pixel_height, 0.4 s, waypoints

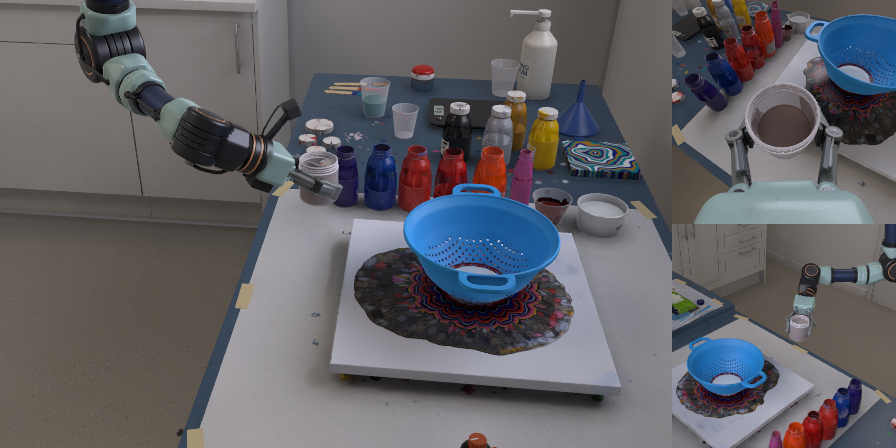R -15 609 1130, 79 51 35, 41 0 -91, 62. Base. Camera 795, 0 52 85, 100 -1 0

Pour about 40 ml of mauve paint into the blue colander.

R372177217499500500490 B500500500
